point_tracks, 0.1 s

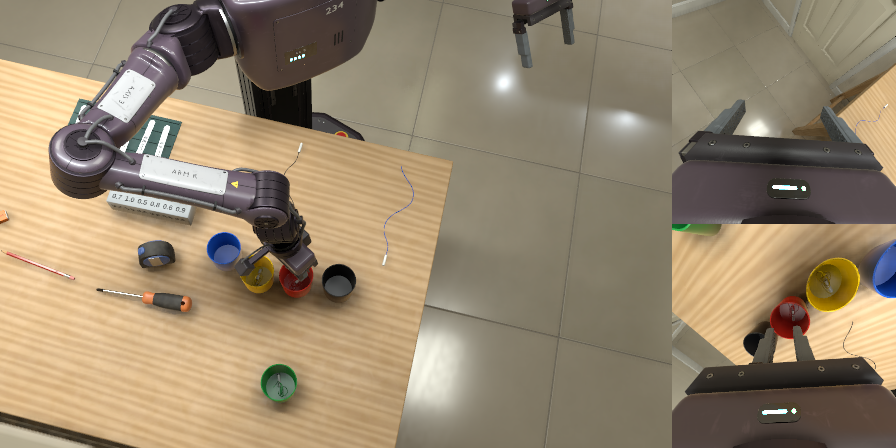R -79 88 1387, 11 44 89, -69 -61 39, 26. L 432 -355 1441, 29 83 48, -81 48 -34, 110. Base. Camera 2236, 2 -37 -93
0: (284.1, 242.2, 1.280)
1: (302.7, 275.2, 1.378)
2: (287.1, 260.4, 1.396)
10: (538.3, -9.4, 1.383)
11: (524.1, 61.6, 1.419)
12: (569.4, 36.4, 1.463)
base: (0.000, 0.000, 0.000)

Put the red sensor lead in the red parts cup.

0: (274.5, 232.6, 1.264)
1: (307.1, 275.4, 1.343)
2: (281.4, 252.3, 1.384)
10: (537.8, -9.5, 1.382)
11: (523.7, 61.5, 1.418)
12: (569.1, 36.2, 1.462)
